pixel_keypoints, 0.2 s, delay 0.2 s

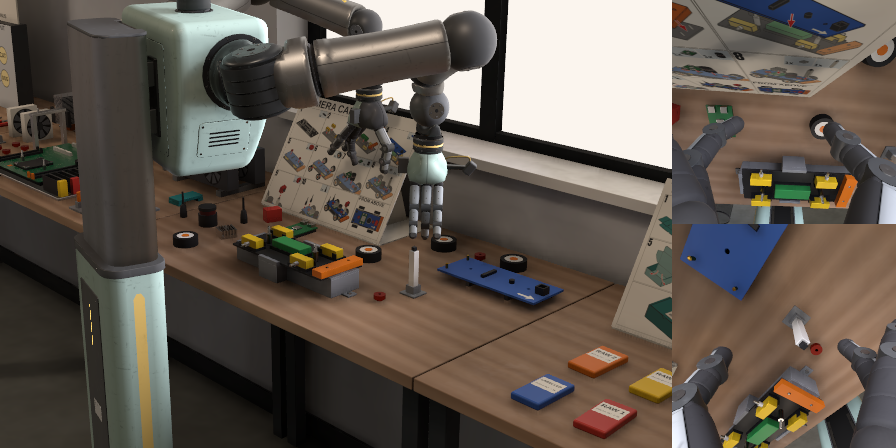R 180 -5 2132, -1 95 31, -9 31 -95, 101, tips 0 -60 145, 23 96 135, 0 59 147, -23 95 136. L 75 -140 2418, 1 94 33, 68 24 -69, 75, tips 0 47 144, 23 -103 129, 0 -46 146, -23 -103 129. Base. Camera 1623, 0 -94 -33

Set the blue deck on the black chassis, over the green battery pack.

R636426504647495504618526505t500490500i500504496m500510499r500505496 L532330500547414499516401501t500500500i500500500m500500500r500500500 B500500500
